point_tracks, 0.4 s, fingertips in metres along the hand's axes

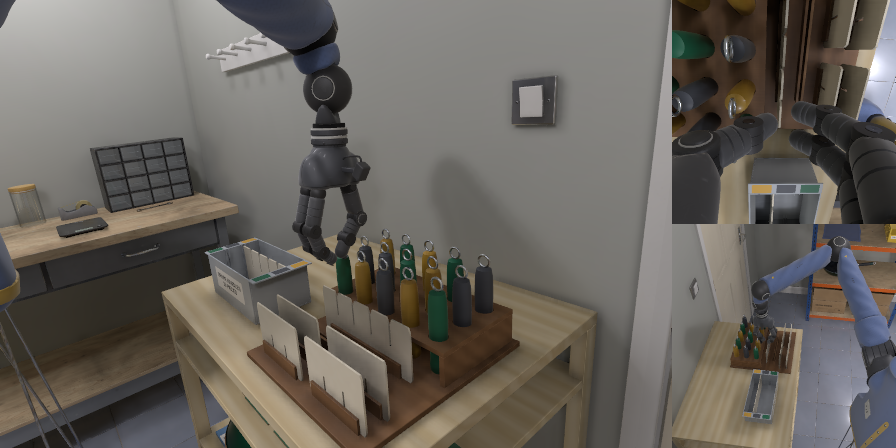R -5 43 720, 3 97 26, -80 18 -58, 12, tips 0 -18 177, 15 16 178, -15 16 178. Base. Camera 432, -10 -95 -28
0: (329.8, 179.1, 0.689)
1: (339.4, 246.0, 0.729)
2: (324.8, 249.9, 0.711)
3 thumb: (0.000, -0.018, 0.177)
4 index: (0.015, 0.016, 0.178)
5 middle: (-0.015, 0.016, 0.178)
base: (0.000, 0.000, 0.000)

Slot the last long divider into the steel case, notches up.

0: (360.9, 185.0, 0.625)
1: (370.6, 258.1, 0.664)
2: (355.1, 262.9, 0.645)
